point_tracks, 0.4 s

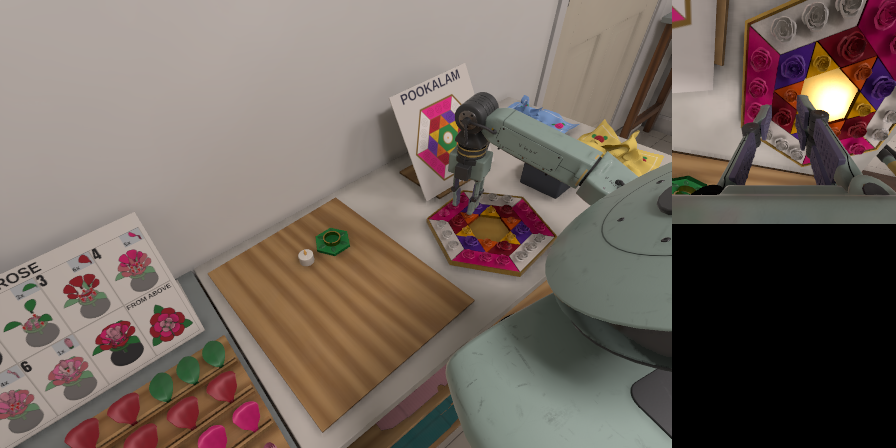R 325 -57 1013, 12 72 68, 79 35 -51, 31. Base. Camera 761, -12 -72 -68
0: (469.0, 161.2, 0.931)
1: (454.3, 197.2, 1.026)
2: (473.6, 203.8, 1.000)
base: (0.000, 0.000, 0.000)

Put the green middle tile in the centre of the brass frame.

0: (430.2, 164.1, 0.923)
1: (414.6, 198.5, 1.025)
2: (442.3, 208.6, 0.986)
